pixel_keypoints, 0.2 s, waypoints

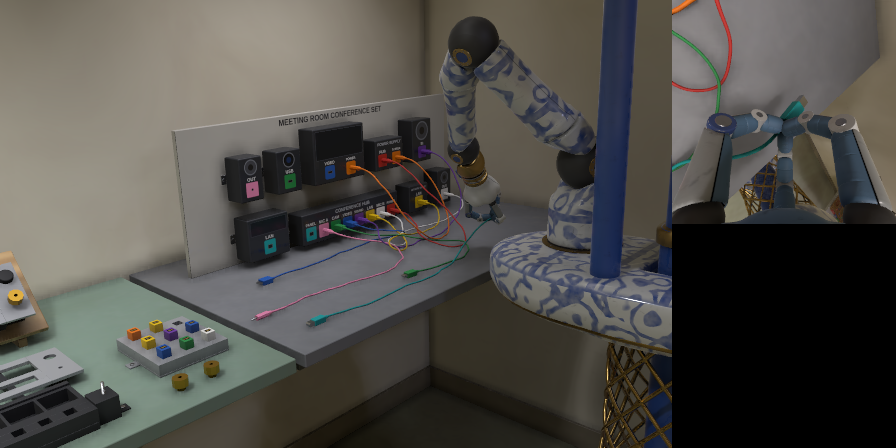R 405 -14 1688, 43 64 64, 90 -25 -36, 1, tips 0 -10 132, 5 3 129, -8 6 132. Base. Camera 526, -5 -96 -26

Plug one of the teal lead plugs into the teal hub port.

R627432489635480492640478495t500512492i489494492m515490487 B500500500
